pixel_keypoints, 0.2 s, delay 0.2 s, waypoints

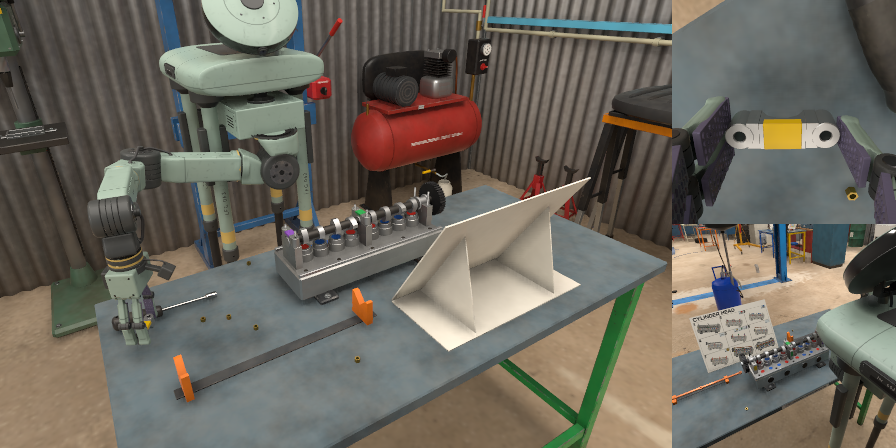R -390 204 914, 3 88 46, -4 -46 89, 70. Base. Camera 652, -3 -88 -47

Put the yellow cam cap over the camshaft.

R309504470317603474327566470 B499500500
